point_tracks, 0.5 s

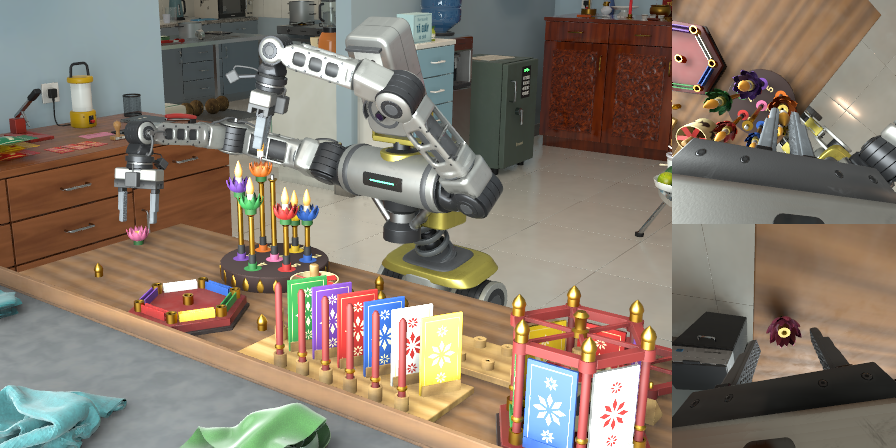R -488 -16 2212, -5 99 9, 97 7 -25, 70. L -168 -180 1986, -20 92 33, 26 -28 93, 15. Base. Camera 680, -1 -96 -29
0: (138.5, 167.9, 2.201)
1: (120.5, 215.4, 2.223)
2: (153.9, 217.8, 2.200)
10: (268.4, 88.7, 1.946)
11: (261.7, 140.0, 2.002)
12: (256.4, 143.0, 1.970)
base: (0.000, 0.000, 0.000)

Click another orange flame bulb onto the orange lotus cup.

10: (268.5, 102.4, 1.954)
11: (260.8, 153.8, 2.003)
12: (257.7, 155.7, 1.984)
